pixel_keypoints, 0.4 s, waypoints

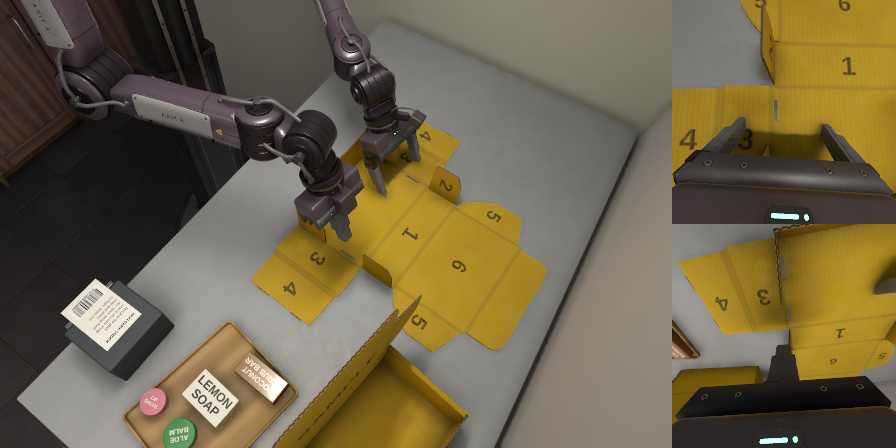R 14 16 822, 25 67 70, 66 -65 38, 0. L 136 -113 1005, 33 71 63, -67 64 -37, 108. Base. Camera 834, 1 -50 -87

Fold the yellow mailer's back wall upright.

R541494460548569466557554469 L545358514540453517577398515 B500500500
